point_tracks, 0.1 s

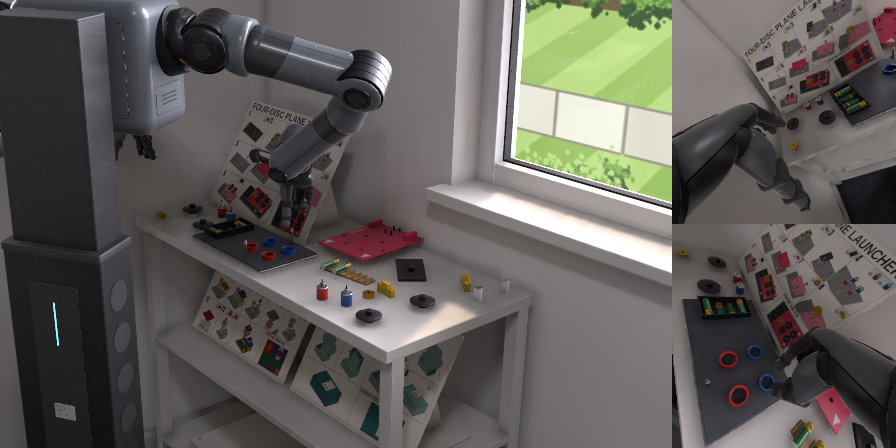R -108 -10 2222, -14 96 25, 20 -22 95, 8, tips 17 29 124, 25 63 125, 6 44 74, -13 40 67. L -497 -157 2341, 0 94 34, -63 26 -73, 96, tips 17 13 122, 29 -106 123, 6 -107 125, -18 -107 121. Base. Camera 849, 0 -94 -34
0: (294.5, 167.7, 2.193)
1: (286.2, 219.9, 2.209)
2: (289.3, 217.3, 2.236)
3: (0.017, 0.029, 0.124)
4: (0.025, 0.063, 0.125)
5: (0.006, 0.044, 0.074)
6: (-0.013, 0.040, 0.067)
10: (126.2, 109.2, 2.301)
11: (110.3, 163.0, 2.299)
12: (148.2, 153.0, 2.383)
13: (0.017, 0.013, 0.122)
14: (0.029, -0.106, 0.123)
15: (0.006, -0.107, 0.125)
16: (-0.018, -0.107, 0.121)
base: (0.000, 0.000, 0.000)

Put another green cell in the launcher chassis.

0: (313.2, 172.2, 2.159)
1: (307.8, 225.1, 2.181)
2: (307.6, 221.5, 2.207)
10: (126.2, 109.0, 2.301)
11: (110.3, 162.8, 2.299)
12: (148.2, 152.8, 2.384)
